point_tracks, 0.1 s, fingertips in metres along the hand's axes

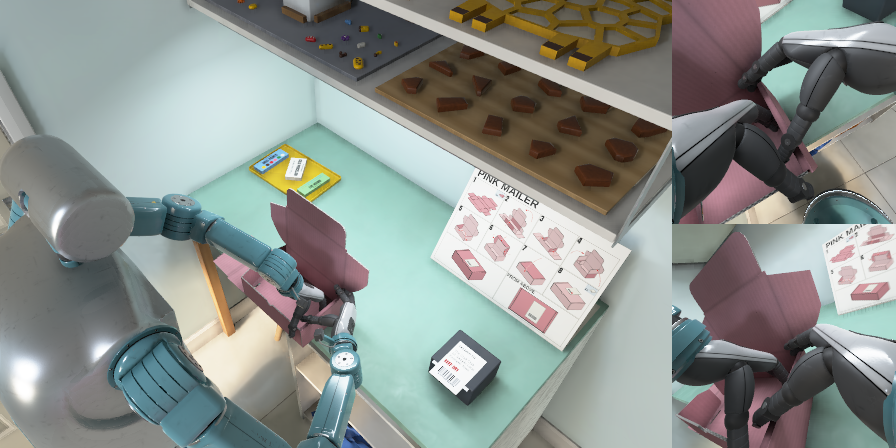R -35 200 1292, -65 -23 73, 70 -56 44, 96, tips 15 -12 123, 21 106 124, 4 106 125. L -71 254 1307, -10 91 41, -66 25 -71, 96, tips 15 9 122, 21 -105 124, 4 -106 126. Base. Camera 1962, -3 -69 -73
0: (353.2, 320.5, 1.205)
1: (304.2, 317.8, 1.267)
2: (337.2, 288.6, 1.318)
3 thumb: (0.015, -0.012, 0.123)
4 index: (0.021, 0.106, 0.124)
5 middle: (0.004, 0.106, 0.125)
10: (310.8, 282.7, 1.258)
11: (290.6, 332.6, 1.266)
12: (322.5, 314.8, 1.348)
13 thumb: (0.015, 0.009, 0.122)
14 index: (0.021, -0.105, 0.124)
15 middle: (0.004, -0.106, 0.126)
base: (0.000, 0.000, 0.000)

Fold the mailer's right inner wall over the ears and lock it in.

0: (354.3, 322.9, 1.212)
1: (304.8, 320.0, 1.271)
2: (337.8, 292.1, 1.326)
4 index: (0.021, 0.105, 0.124)
5 middle: (-0.006, 0.106, 0.125)
10: (311.0, 284.3, 1.266)
11: (290.3, 333.9, 1.272)
12: (321.9, 316.8, 1.355)
13 thumb: (0.014, 0.007, 0.122)
14 index: (0.021, -0.105, 0.125)
15 middle: (0.004, -0.105, 0.127)
